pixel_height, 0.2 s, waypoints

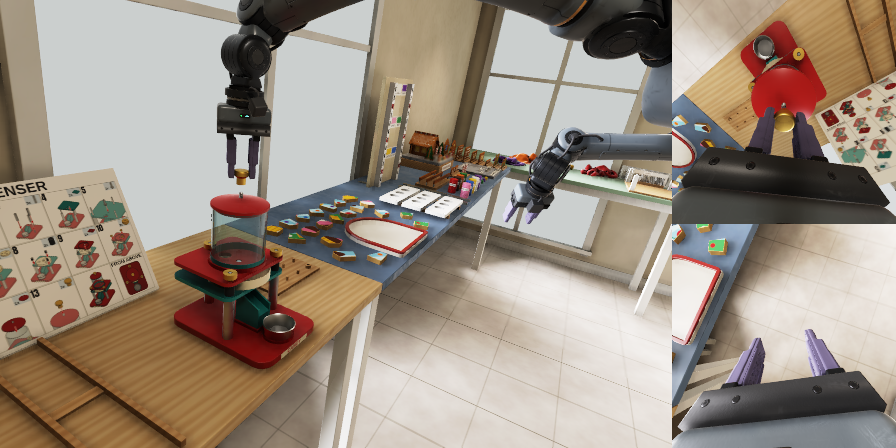R 588 351 1181, 3 84 55, 100 -4 1, 57. L -157 212 800, 1 100 -1, -96 1 -27, 28. Base. Camera 550, 4 35 94, 99 -12 0

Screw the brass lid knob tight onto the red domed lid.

R517216198500500500500 L240170338500500500489 B500500500
